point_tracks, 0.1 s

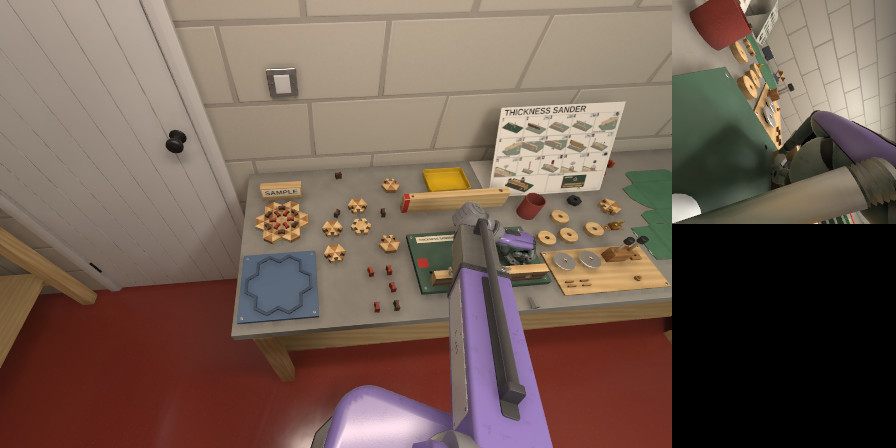R 541 109 904, 39 84 39, 92 -30 -27, 0, tips 15 34 121, 15 64 122, 7 33 75, -8 29 68, -17 31 60. Base. Camera 831, 0 -60 -80
0: (514.0, 226.0, 0.857)
1: (517.1, 261.3, 0.906)
2: (524.5, 259.4, 0.901)
3: (0.015, 0.034, 0.121)
4: (0.015, 0.064, 0.122)
5: (0.007, 0.033, 0.075)
6: (-0.008, 0.029, 0.068)
7: (-0.017, 0.031, 0.060)
base: (0.000, 0.000, 0.000)

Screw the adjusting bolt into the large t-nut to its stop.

0: (530.1, 222.4, 0.856)
1: (518.1, 260.6, 0.903)
2: (525.2, 260.0, 0.904)
3: (0.015, 0.032, 0.121)
4: (0.015, 0.065, 0.122)
5: (0.007, 0.033, 0.076)
6: (-0.008, 0.029, 0.069)
